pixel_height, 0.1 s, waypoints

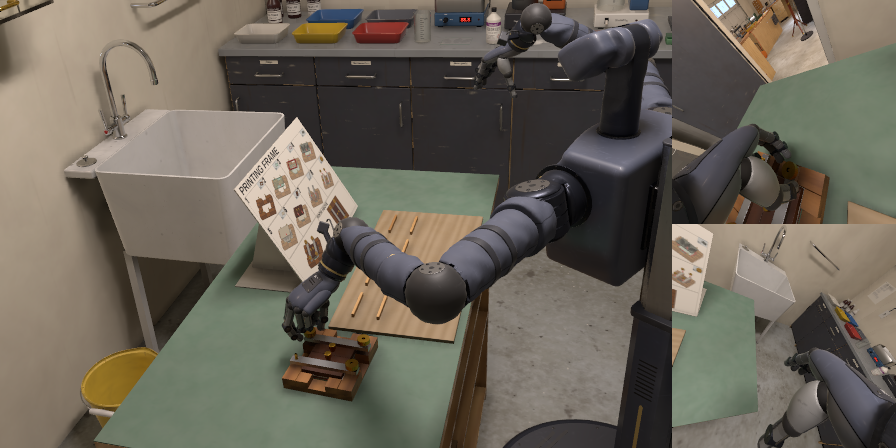R 365 673 1830, 0 100 0, -66 0 76, 96, tips 15 -12 123, 21 106 124, 4 106 125, -13 107 122, -28 104 102. L -131 907 1169, 0 100 1, 91 0 42, 33, tips 15 -22 124, 24 -70 125, 7 -71 126, -10 -40 66, -22 -39 59. Base. Camera 966, -4 50 87, 100 8 0

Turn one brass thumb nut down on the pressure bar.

R494088293 L308329056498441499500t500500500i500500500m500500500r500500500l500500500 B500500499
